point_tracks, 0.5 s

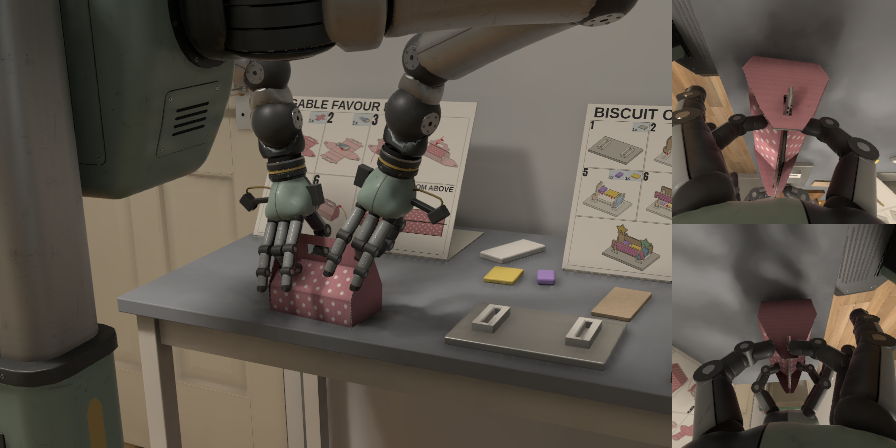R 52 52 1303, -23 87 43, -53 25 -81, 13, tips 0 -19 128, 23 79 145, 0 12 128, -23 78 145. L -44 70 1373, 19 96 18, 53 -26 81, 31, tips 0 24 128, 23 -89 139, 0 -24 129, -23 -89 140. Base. Camera 1261, -4 -96 -27
0: (390.8, 185.9, 1.251)
1: (375.5, 254.8, 1.316)
2: (364.4, 261.1, 1.289)
3: (0.000, -0.019, 0.128)
4: (0.023, 0.079, 0.145)
5: (0.000, 0.012, 0.128)
6: (-0.023, 0.078, 0.145)
10: (291.2, 193.1, 1.351)
11: (315.6, 262.6, 1.394)
12: (297.4, 272.3, 1.353)
13: (0.000, 0.024, 0.128)
14: (0.023, -0.089, 0.139)
15: (0.000, -0.024, 0.129)
16: (-0.023, -0.089, 0.140)
base: (0.000, 0.000, 0.000)

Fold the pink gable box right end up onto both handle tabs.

0: (389.1, 187.0, 1.253)
1: (374.3, 255.6, 1.319)
2: (362.4, 262.4, 1.290)
3: (0.000, -0.020, 0.128)
4: (0.023, 0.078, 0.144)
5: (0.000, 0.013, 0.128)
6: (-0.023, 0.080, 0.144)
10: (291.0, 195.0, 1.353)
11: (312.7, 265.8, 1.389)
12: (299.8, 272.7, 1.360)
13: (0.000, 0.021, 0.128)
14: (0.023, -0.089, 0.140)
15: (0.000, -0.019, 0.128)
16: (-0.023, -0.089, 0.139)
base: (0.000, 0.000, 0.001)
